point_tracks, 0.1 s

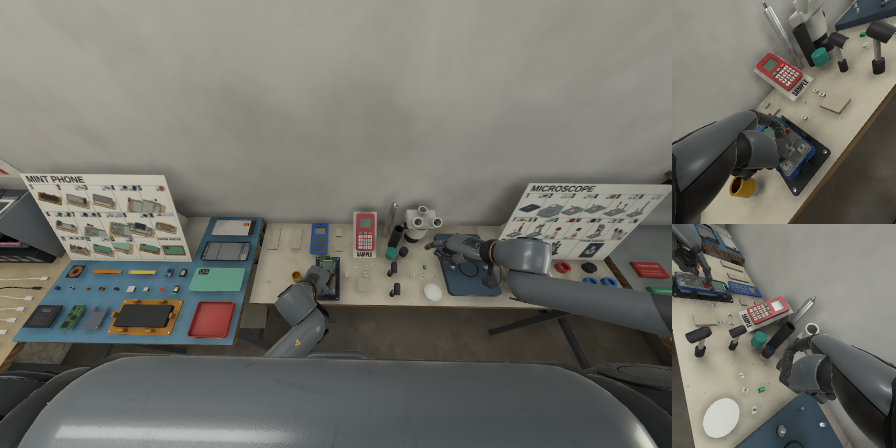R 333 112 679, -1 57 82, -55 -69 47, 0, tips 36 77 94, 30 110 121, 6 40 65, -13 37 60. L -45 208 722, 0 56 83, -31 79 -53, 0, tips 35 -77 95, 29 -109 120, 6 -40 65, -13 -37 59. Base. Camera 757, 0 -56 -83
0: (464.2, 239.9, 0.580)
1: (447.5, 262.5, 0.674)
2: (442.4, 257.4, 0.684)
3: (0.036, 0.077, 0.094)
4: (0.030, 0.110, 0.121)
5: (0.006, 0.040, 0.065)
6: (-0.013, 0.037, 0.060)
10: (318.6, 273.8, 0.622)
11: (319.9, 290.4, 0.716)
12: (322.0, 284.6, 0.727)
13: (0.035, -0.077, 0.095)
14: (0.029, -0.109, 0.120)
15: (0.006, -0.040, 0.065)
16: (-0.013, -0.037, 0.059)
base: (0.000, 0.000, 0.000)

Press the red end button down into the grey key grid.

0: (464.1, 239.8, 0.581)
1: (447.4, 262.4, 0.674)
2: (442.3, 257.3, 0.684)
3: (0.036, 0.078, 0.094)
4: (0.029, 0.110, 0.120)
5: (0.006, 0.040, 0.064)
10: (318.2, 274.6, 0.622)
11: (319.5, 291.3, 0.716)
12: (321.6, 285.4, 0.726)
14: (0.029, -0.109, 0.121)
